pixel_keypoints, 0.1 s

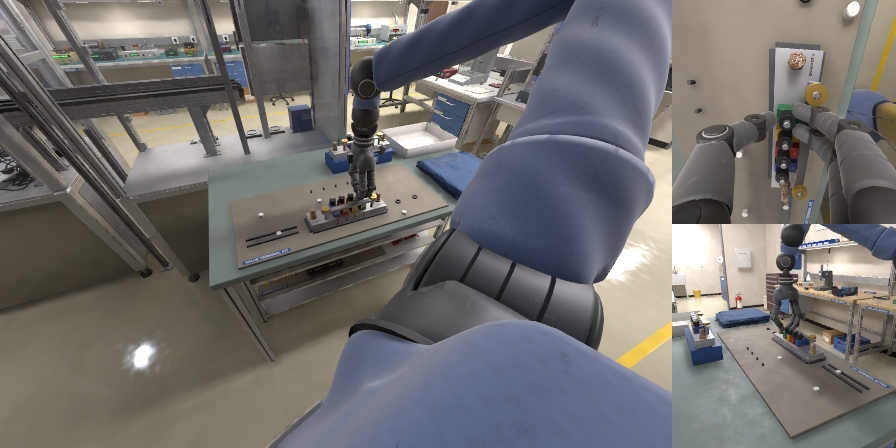R 83 -118 824, 0 72 70, 37 65 -67, 20, tips 0 -21 177, 15 20 177, -15 23 178. Base. Head -48 44. Camera 586, 0 -72 -70

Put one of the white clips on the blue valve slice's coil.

R524404500519444504525455495t500498500i500501501m500499500 B500500500 E500500
